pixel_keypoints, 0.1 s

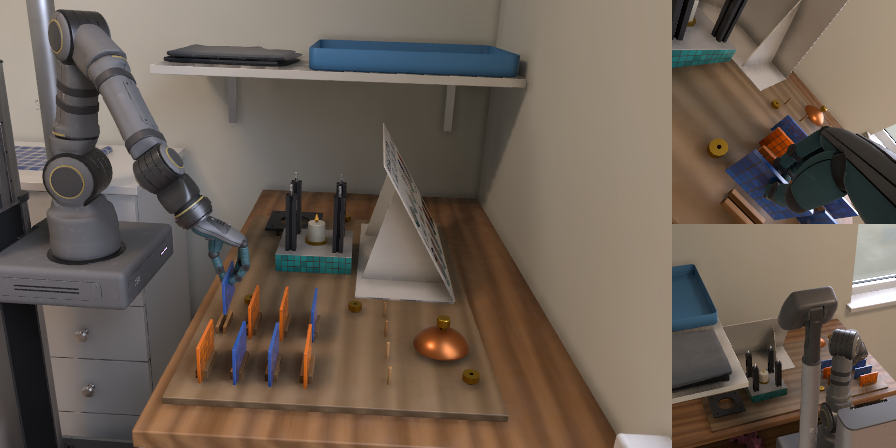R -183 90 1043, -4 94 34, 100 5 -3, 2, tips 13 30 105, 21 44 105, 6 45 105. Base. Camera 1344, 3 -94 -34

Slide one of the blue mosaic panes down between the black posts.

R411434526407531524417532525t501506498i499497499m500497499 B500500500
